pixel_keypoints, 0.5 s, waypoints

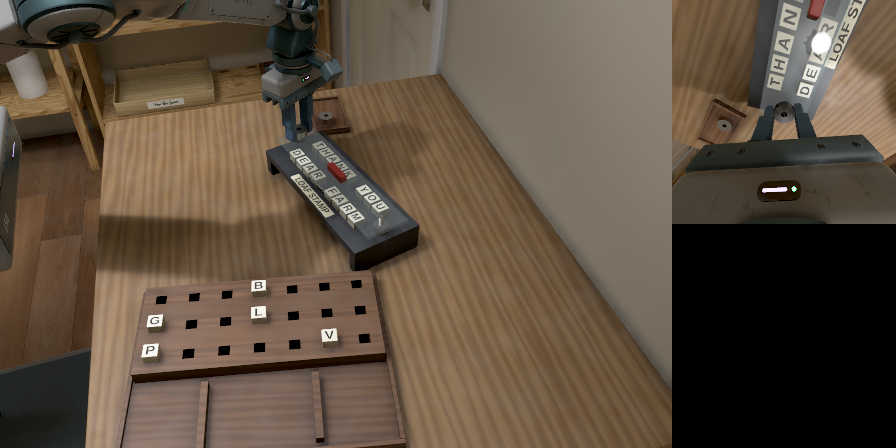R -65 -165 1088, 2 74 67, -64 53 -56, 28. Camera 697, -2 -73 -68

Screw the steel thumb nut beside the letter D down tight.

R459264500474346502451368497
